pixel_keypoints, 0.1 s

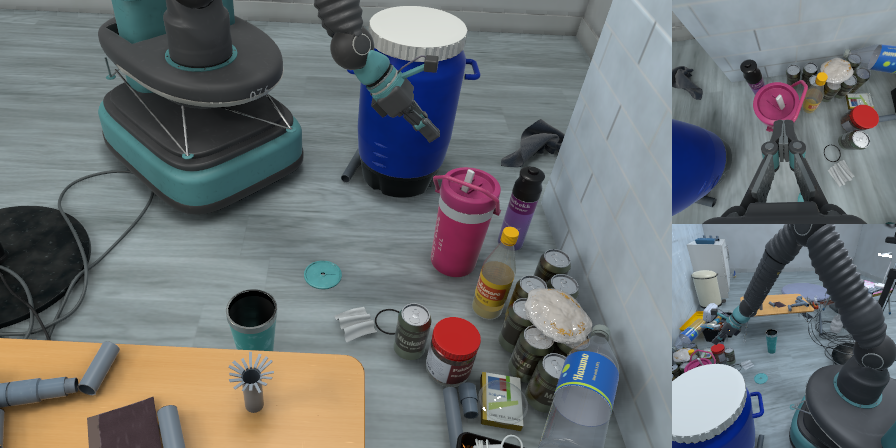R 188 -181 1154, 68 60 43, -14 68 -72, 0. Camera 1015, 3 -74 -68

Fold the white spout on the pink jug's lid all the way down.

R582307509616365512616374512
